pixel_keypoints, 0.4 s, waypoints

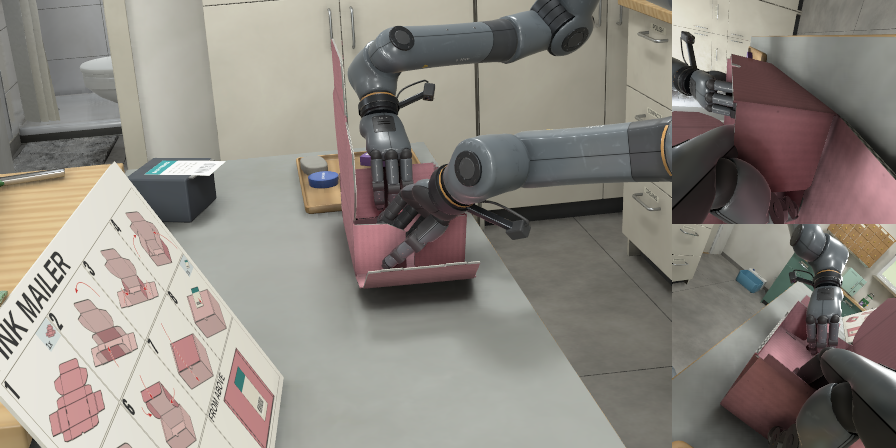R 98 -39 1560, 7 97 25, 6 24 -97, 13, tips 17 34 121, 25 63 124, 6 64 124, -14 63 121. L 76 46 1358, -61 75 26, 3 35 -93, 0, tips 15 -38 123, 24 -51 125, 6 -51 123, -13 -50 121. Base. Camera 1321, -7 -94 -35

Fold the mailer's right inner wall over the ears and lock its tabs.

R558359485560460497561469506t503523492i499483494m500491497r500495498 L611463502557568500554557503t506468485i498518491m500507496r500504499 B500500500
